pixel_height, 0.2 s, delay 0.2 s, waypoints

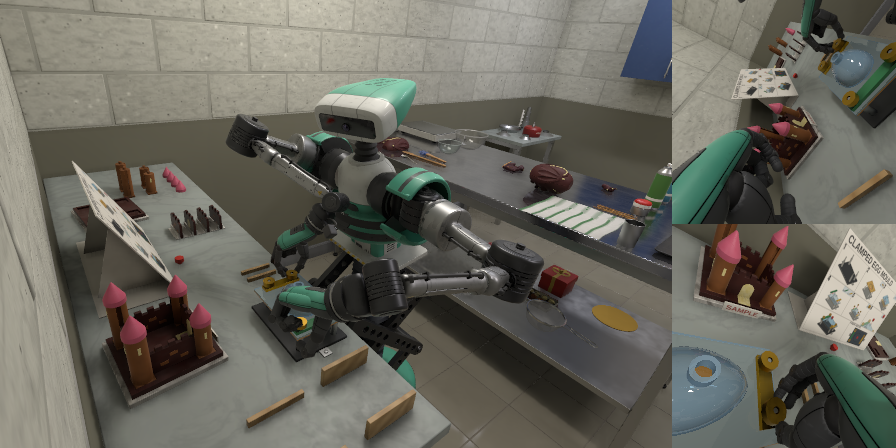R -79 568 846, -1 100 2, -100 -1 -8, 17, tips 6 31 123, 23 64 125, 6 61 123, -10 43 56, -22 42 51. L -45 469 491, -40 91 -13, 62 16 -77, 16, tips 17 -26 107, 17 -69 108, 6 -44 74, -10 -40 66, -21 -39 60. Base. Camera 658, 3 45 89, 100 -7 0

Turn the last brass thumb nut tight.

R288272089499514502486t516515496i500498500m500500500r501500500l501500501 L288341188499500499499t500501500i500500500m500500499r500500500l500500499 B500500500
